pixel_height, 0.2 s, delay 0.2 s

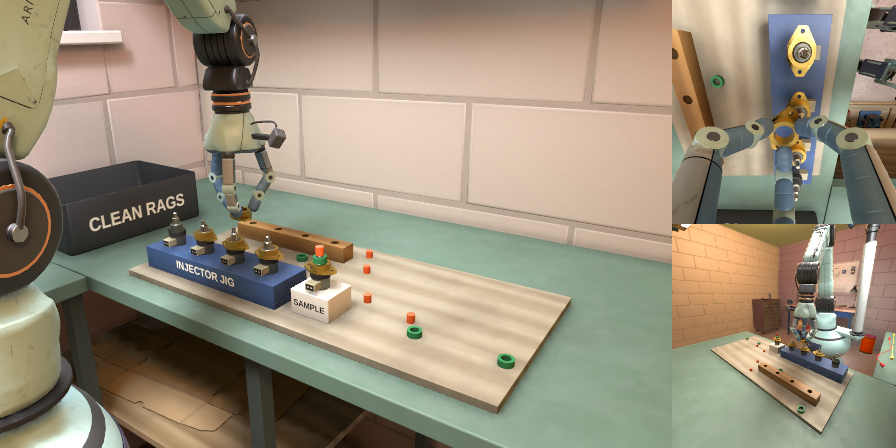R -160 256 844, 1 100 -1, -91 0 -41, 25, tips 0 -20 147, 18 10 147, -18 10 146. Base. Camera 398, -1 33 94, 100 2 0

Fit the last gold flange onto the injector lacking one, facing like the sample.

R193196143500471501485t500504498i494495497m504497498 B500500500
